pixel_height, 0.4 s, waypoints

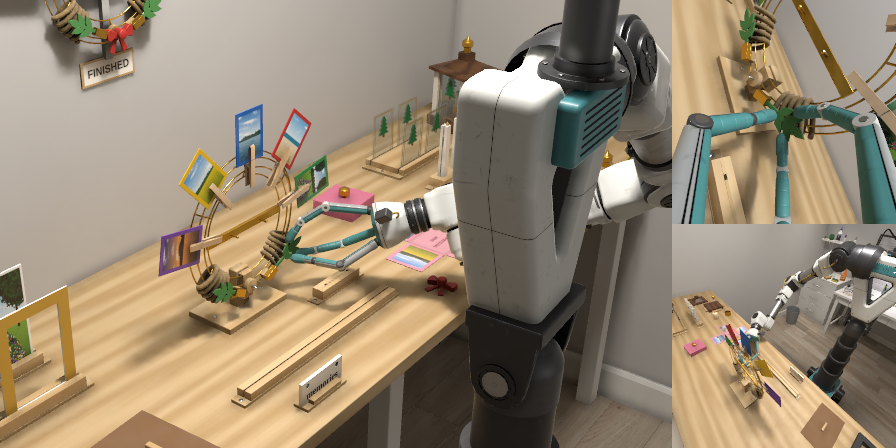R -52 845 1551, -95 31 0, -12 -36 92, 27, tips 0 -17 198, 19 9 199, -20 9 199. Base. Camera 938, 1 46 89, 100 -2 0

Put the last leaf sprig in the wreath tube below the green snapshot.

R289253088498495498485t500500500i494499499m506499498 B500500500
